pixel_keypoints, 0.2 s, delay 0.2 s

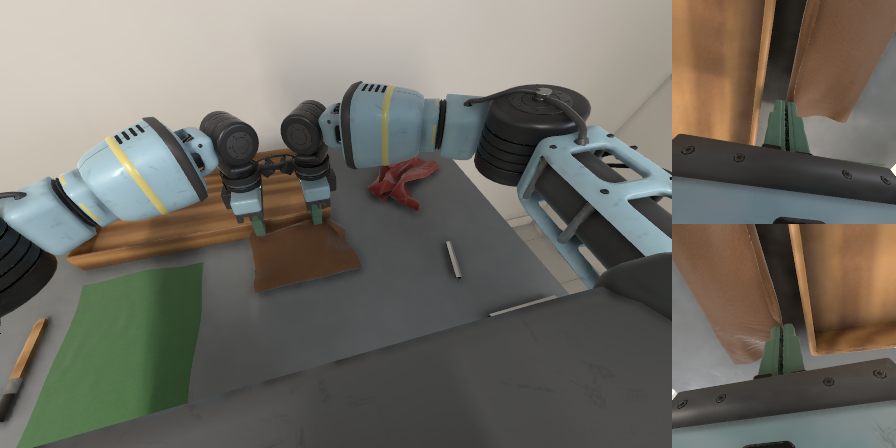R -44 -15 572, 2 71 71, -24 -68 69, 2. L -166 10 553, 2 71 71, 23 68 -69, 2. Base. Head -14 52. Camera 499, 0 -62 -78

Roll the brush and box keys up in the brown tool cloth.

R476428517482501509479488517 L410446516425518508425505516 B500500500
